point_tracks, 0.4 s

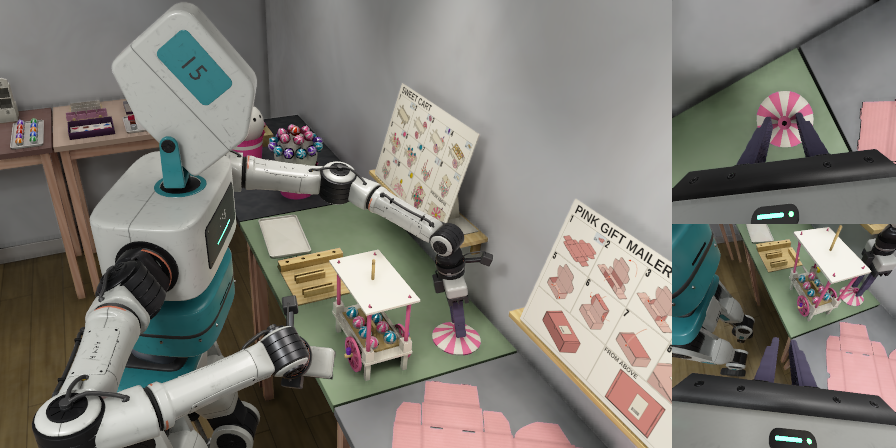R -56 274 1171, 9 32 94, 99 8 -12, 20. L 305 252 1537, 20 84 51, 3 52 -86, 44. Base. Camera 1054, 1 -85 -52
0: (296.1, 360.6, 1.058)
1: (294.9, 366.5, 1.173)
2: (315.7, 368.8, 1.168)
10: (452.5, 286.3, 1.475)
11: (460.1, 332.7, 1.509)
12: (454.9, 315.7, 1.564)
base: (0.000, 0.000, 0.000)

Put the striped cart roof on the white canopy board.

0: (296.2, 360.6, 1.057)
1: (295.1, 366.5, 1.173)
2: (315.8, 368.9, 1.168)
10: (452.4, 286.4, 1.475)
11: (459.6, 331.5, 1.513)
12: (455.1, 316.9, 1.560)
